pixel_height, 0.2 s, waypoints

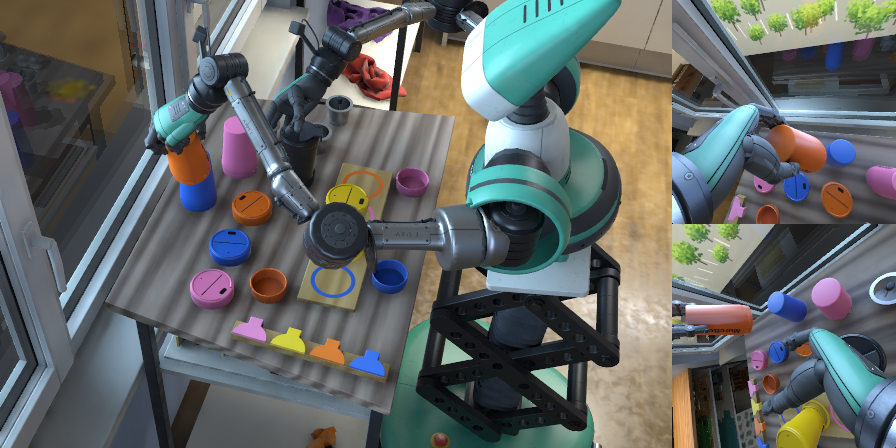R -53 1128 1308, -18 28 -94, -67 66 33, 96, tips 15 -9 124, 24 102 125, 6 102 125, -10 40 66, -21 39 60. L -228 1068 1213, 7 94 32, 94 -17 28, 54, tips 15 -13 125, 24 -82 125, 6 -82 125, -10 -41 56, -22 -41 51. Base. Camera 1333, 4 72 69, 100 -5 0

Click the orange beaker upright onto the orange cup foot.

R271128208476508469500t500500500m500500500r500500500l500500500 L198145257537497487485t505450482i497527494m500527492r500500500l500499500
